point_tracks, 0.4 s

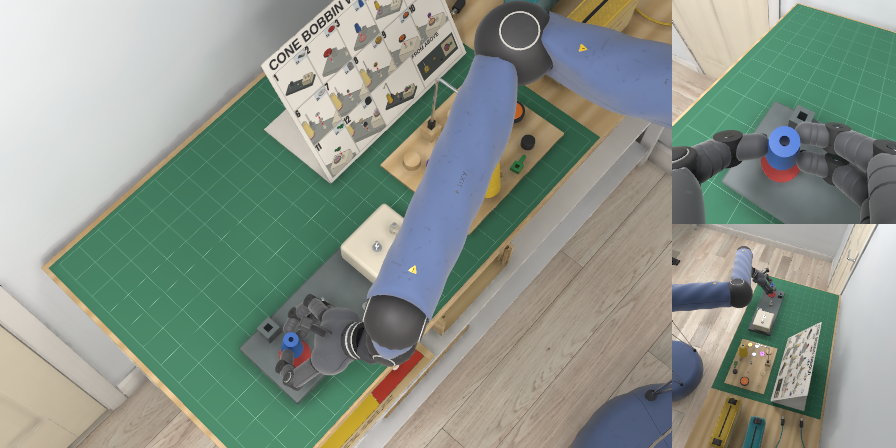R -81 205 1488, -62 12 77, 31 -87 39, 24, tips 0 -25 158, 15 19 160, -15 23 160. Base. Camera 2366, -6 -43 -90
0: (331.1, 340.4, 1.396)
1: (283.7, 353.4, 1.480)
2: (292.2, 330.0, 1.497)
3: (0.000, -0.025, 0.158)
4: (0.015, 0.019, 0.160)
5: (-0.015, 0.023, 0.160)
base: (0.000, 0.000, 0.000)

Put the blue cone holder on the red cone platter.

0: (331.2, 341.5, 1.400)
1: (285.5, 350.0, 1.487)
2: (291.1, 334.6, 1.498)
3: (0.000, -0.018, 0.155)
4: (0.015, 0.015, 0.158)
5: (-0.015, 0.015, 0.157)
